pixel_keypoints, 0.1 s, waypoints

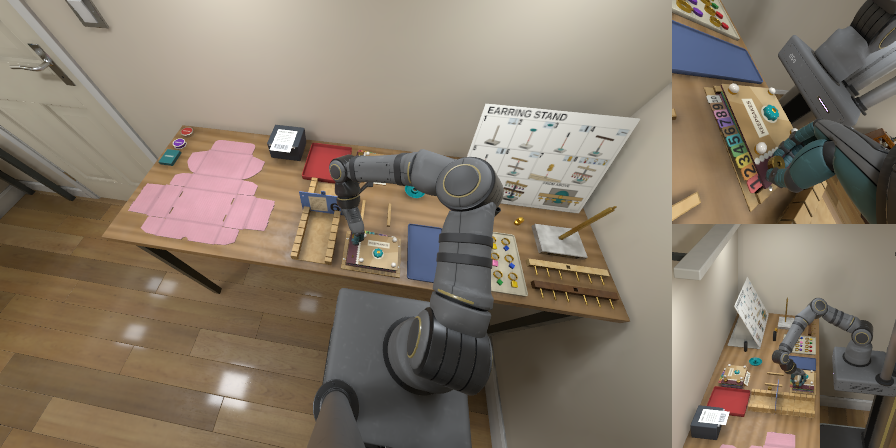R 59 36 750, -1 50 87, 25 84 -48, 13, tips 13 26 105, 18 53 106, 3 51 105. Base. Head 9 60. Camera 708, 0 -50 -86

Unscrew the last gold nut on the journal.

R521485500516513493521518507t501517494i499488496m500497499 B500501500 E499500
